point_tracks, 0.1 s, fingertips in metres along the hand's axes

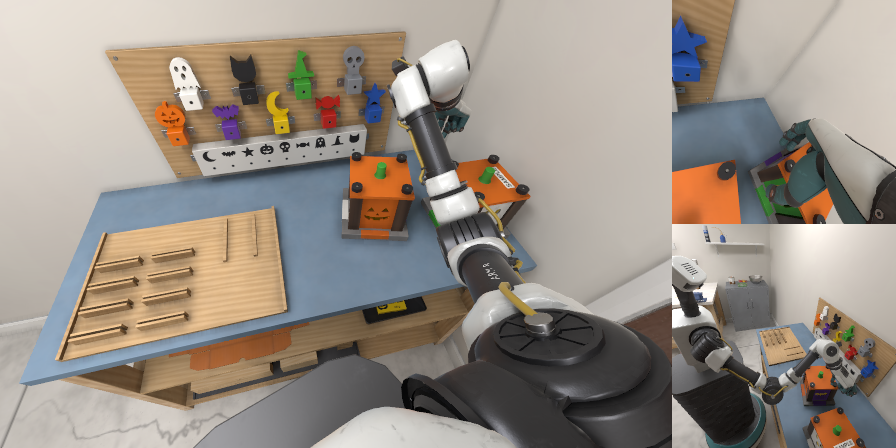R 246 -215 686, -2 63 78, 68 -56 47, 60, tips 14 9 124, 23 84 125, 6 84 125, -10 41 66, -21 39 59. Base. Head -29 49. Camera 641, 2 -63 -77
0: (449.0, 89.4, 0.593)
1: (424.4, 144.5, 0.667)
2: (440.5, 131.2, 0.705)
3 thumb: (0.014, 0.009, 0.124)
4 index: (0.023, 0.084, 0.125)
5 middle: (0.006, 0.084, 0.125)
6 ring: (-0.010, 0.041, 0.066)
7 little: (-0.021, 0.039, 0.059)
base: (0.000, 0.000, 0.000)
head: (-0.499, 0.851)

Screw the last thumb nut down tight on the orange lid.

0: (458.3, 87.7, 0.585)
1: (434.6, 144.5, 0.657)
2: (446.0, 129.4, 0.700)
3 thumb: (0.015, 0.009, 0.125)
7 little: (-0.021, 0.040, 0.059)
head: (-0.500, 0.848)
